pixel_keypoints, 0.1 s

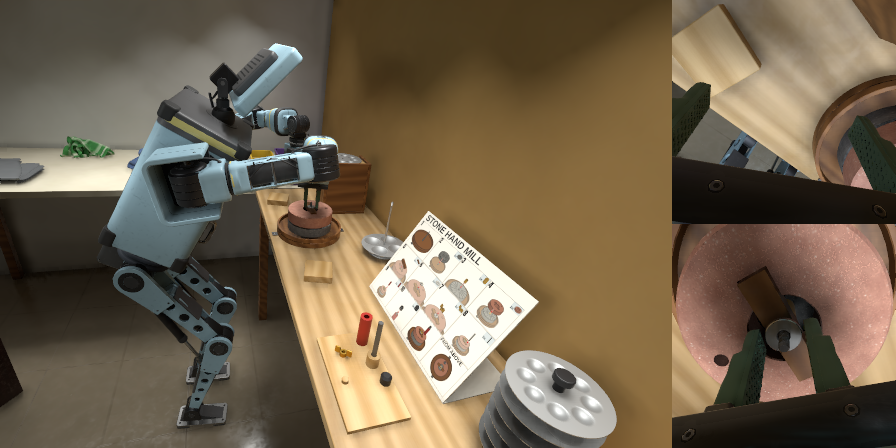R -95 -76 1351, -11 89 45, -99 -8 -10, 32. L -173 -218 1517, -11 89 45, 74 38 -56, 110. Base. Camera 1476, 11 -89 -45

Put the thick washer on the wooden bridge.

R477425500482470500467468499 L461382500 B500500500
